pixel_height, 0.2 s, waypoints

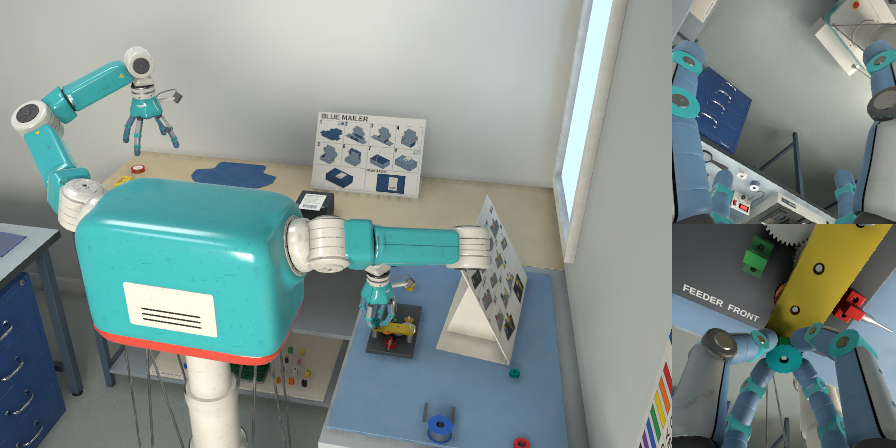R 105 1100 1420, -1 100 -1, -51 -1 -86, 20, tips 0 -16 123, 16 0 123, 0 18 123, -18 0 124. L -497 689 1666, 0 100 0, 97 0 -24, 126, tips 0 73 123, 73 0 123, 0 -73 123, -73 0 123. Base. Camera 1175, 0 49 87, 100 0 0

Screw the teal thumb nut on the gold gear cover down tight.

R375320076500553500485t500511495i487500493m500483491r517500492 L150140486500500500500 B500500500
